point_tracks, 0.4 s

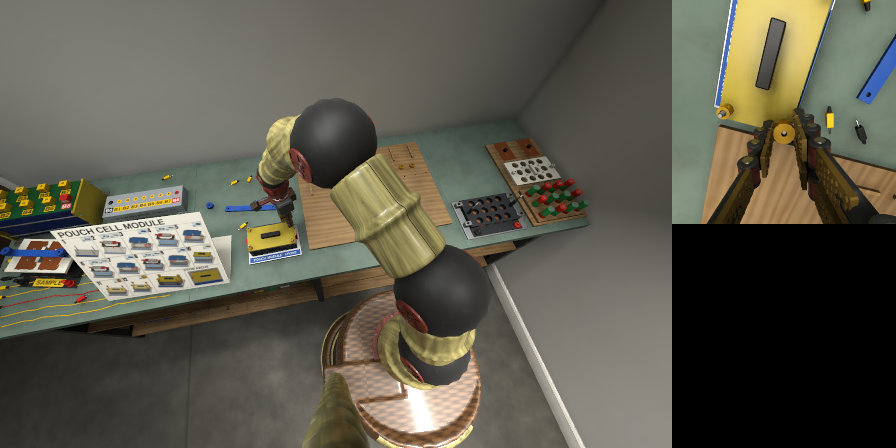R -177 -14 952, -1 45 90, -51 -77 38, 21. Camera 942, 0 -45 -89
0: (281.4, 202.3, 0.845)
1: (289.6, 223.4, 0.944)
2: (284.7, 214.9, 0.960)

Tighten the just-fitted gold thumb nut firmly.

0: (282.0, 202.2, 0.846)
1: (288.2, 221.6, 0.949)
2: (287.2, 216.9, 0.957)
